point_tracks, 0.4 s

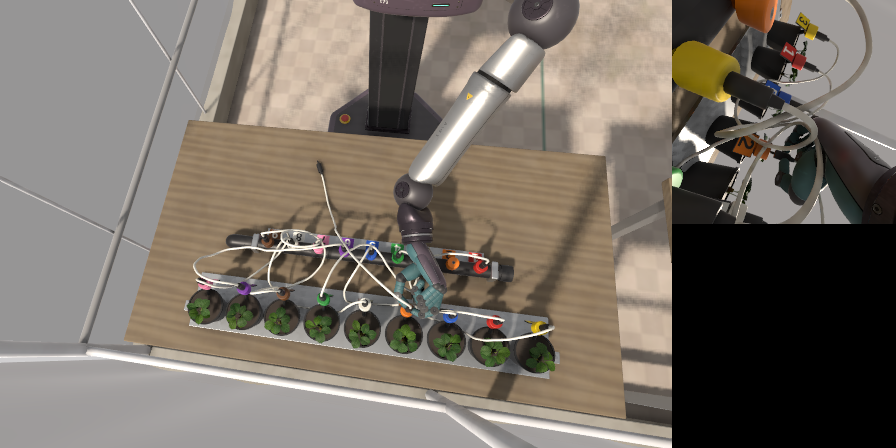R 137 173 753, -53 85 6, 80 52 -31, 0, tips 16 36 106, 19 57 108, 7 45 62, -10 43 56, -22 42 51. Base. Camera 909, -7 -31 -95
0: (439.1, 260.0, 0.747)
1: (401.0, 309.0, 0.756)
2: (409.8, 315.1, 0.750)
3: (0.016, 0.036, 0.106)
4: (0.019, 0.057, 0.108)
5: (0.007, 0.045, 0.062)
6: (-0.010, 0.043, 0.056)
7: (-0.022, 0.042, 0.051)
base: (0.000, 0.000, 0.000)

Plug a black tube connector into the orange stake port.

0: (438.3, 260.3, 0.751)
1: (400.3, 308.9, 0.761)
2: (409.0, 315.0, 0.755)
3: (0.022, 0.065, 0.083)
4: (0.026, 0.029, 0.084)
5: (0.007, 0.045, 0.063)
6: (-0.010, 0.043, 0.055)
